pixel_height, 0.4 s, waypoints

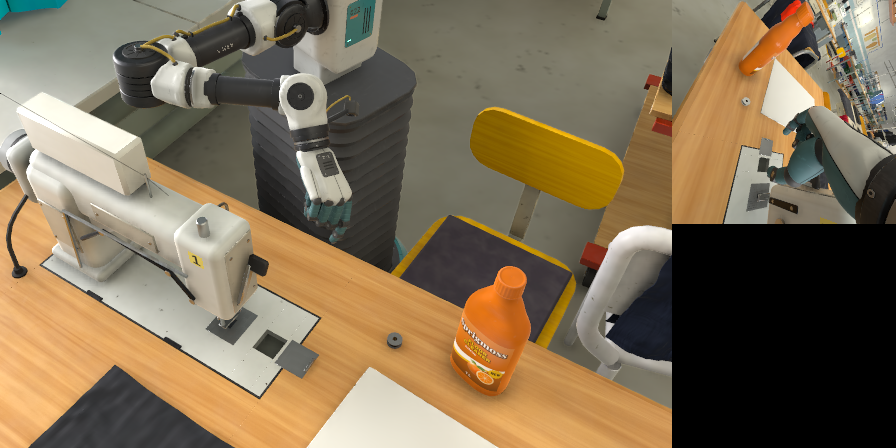R -12 811 742, -23 96 -16, 61 1 -79, 38, tips 15 11 124, 15 83 125, 6 44 74, -10 40 66, -22 39 59. Camera 1029, 1 74 67, 100 -2 0

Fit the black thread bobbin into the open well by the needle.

R322248177491496499501t500499500i501500500m500500500r500500500l500500500
